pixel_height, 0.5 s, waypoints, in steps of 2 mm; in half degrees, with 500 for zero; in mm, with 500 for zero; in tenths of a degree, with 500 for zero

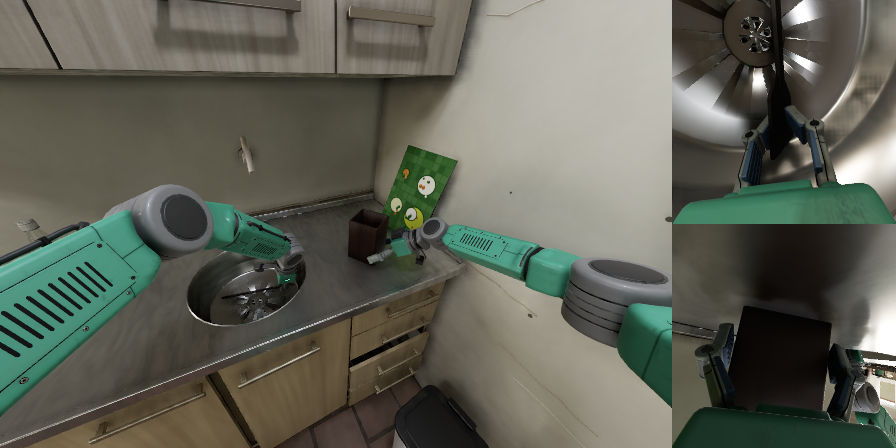R 141 488 609, -66 62 43, -55 0 -84, 104. L -187 599 553, -24 94 26, -30 -32 90, 4. Base. Camera 1360, 0 53 85, 100 0 0

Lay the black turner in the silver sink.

R376250435500500499512 L281285379500499497534
